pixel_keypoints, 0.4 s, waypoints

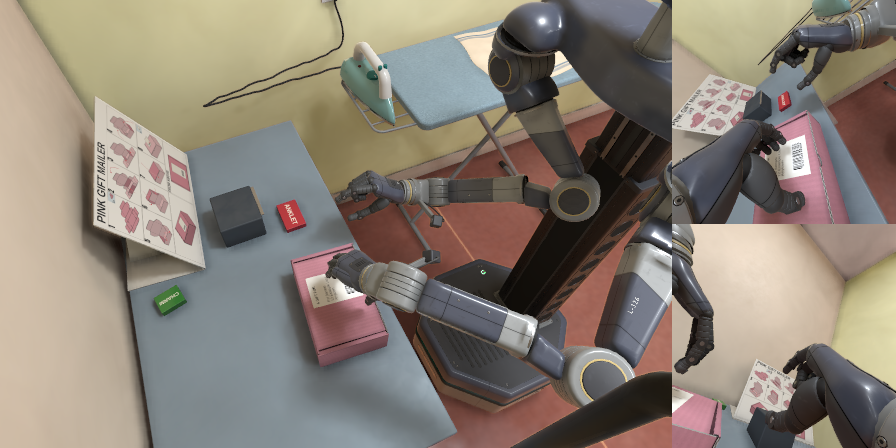R 25 -38 1015, -89 44 14, -39 -54 -74, 40, tips 15 9 125, 15 84 125, 6 44 74, -10 41 66, -21 39 60. L 43 128 930, -6 55 83, 55 71 -43, 72, tips 15 -3 124, 21 -91 125, 4 -88 125, -13 -89 122, -28 -91 108. Base. Camera 954, -3 -58 -81

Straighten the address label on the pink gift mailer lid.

R556439501514484498506464503t500501500i500500500m500500500r500500500l500500500 L547595428552649448518608430t500499500i500501500m500499500r500499500l500500500 B500500500
